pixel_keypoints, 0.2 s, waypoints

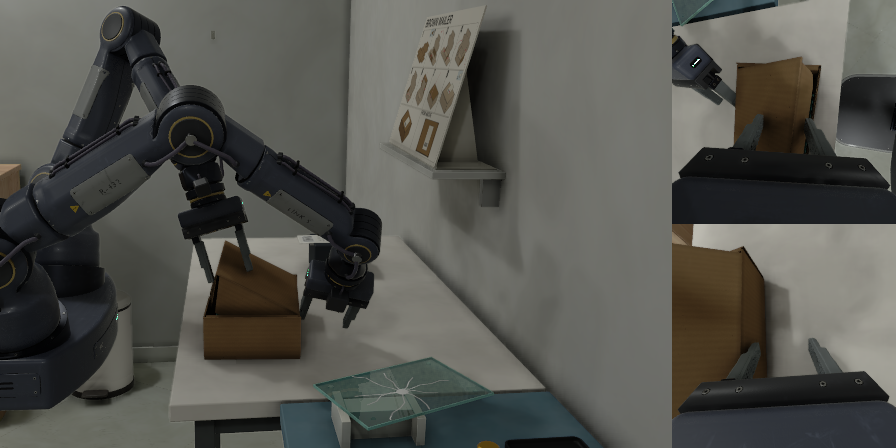R -19 164 1303, -25 65 72, 97 22 14, 69. L -188 82 1284, 29 96 -1, -96 29 -3, 59. Base. Camera 496, 3 -97 -22

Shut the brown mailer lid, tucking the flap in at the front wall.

R506575500462628500513644500 L365483501371589502409566500 B500500500
